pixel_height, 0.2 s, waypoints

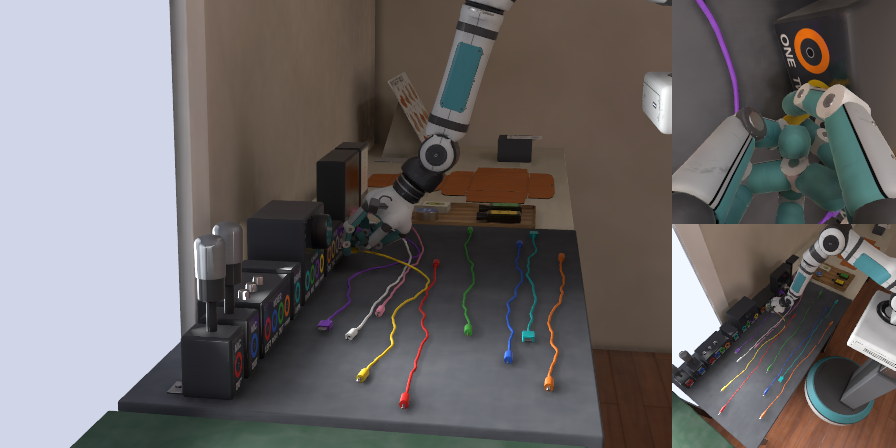R 34 482 1954, -62 77 12, -6 -20 98, 15, tips 0 13 125, 14 -7 145, 7 14 146, 15 -10 103, 22 8 80. Base. Camera 519, 0 21 98, 100 0 0

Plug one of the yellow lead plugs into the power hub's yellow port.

R350251035500500500509t500514475i490518491m501479490r497493490l498498514 B500500500
